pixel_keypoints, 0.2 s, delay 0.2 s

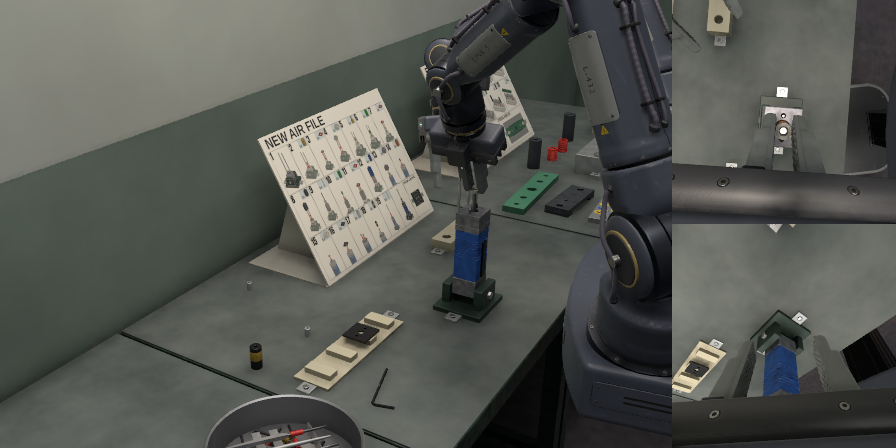R 218 -81 1497, 8 99 10, 98 -9 17, 53. L 232 -67 1348, 25 69 68, 83 21 -51, 14. Base. Camera 721, -2 -91 -41

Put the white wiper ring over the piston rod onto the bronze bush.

R612336500 L626363503645447504629443502
